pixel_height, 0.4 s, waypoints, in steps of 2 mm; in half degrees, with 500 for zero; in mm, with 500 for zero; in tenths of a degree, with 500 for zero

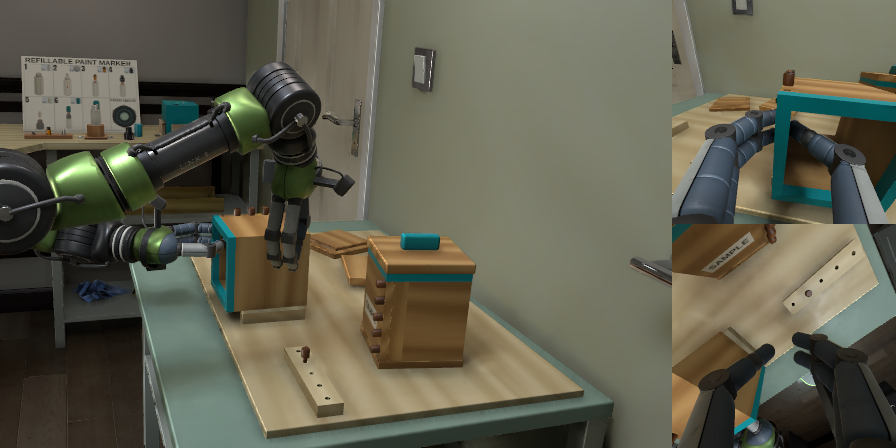R -44 335 970, -2 100 -3, -27 -3 -96, 19, tips 0 -19 146, 12 17 147, -12 18 147. L -166 383 1172, 90 0 44, 44 1 -90, 5, tips 0 11 143, 12 -11 145, -12 -11 145. Base. Camera 1296, 2 28 96, 100 -6 0

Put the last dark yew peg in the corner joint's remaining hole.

R308309453489510502501t500500500i500500500m500500500 L224239456500500500495t500482491i500519491m500517492 B500500500
